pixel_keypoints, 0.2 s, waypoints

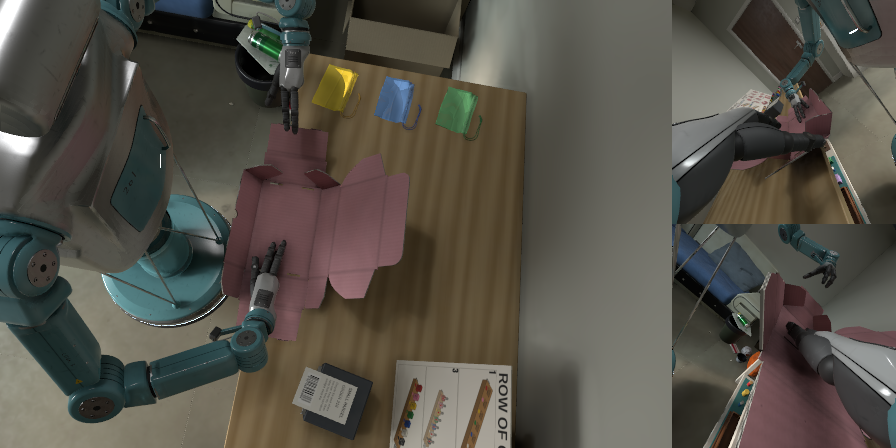R -160 147 1163, 1 0 100, 24 -97 0, 30, tips 55 104 74, 26 144 97, 4 154 101. L -106 -270 1118, -6 58 81, -6 -81 58, 69, tips 65 -35 118, 22 -116 120, 4 -121 122. Base. Camera 1919, 8 -30 -95

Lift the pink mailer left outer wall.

R426600510431605508433585510t500501500i499497503m501472521 L453259500453301507454351493t456545506i499510504m500515503 B500500500
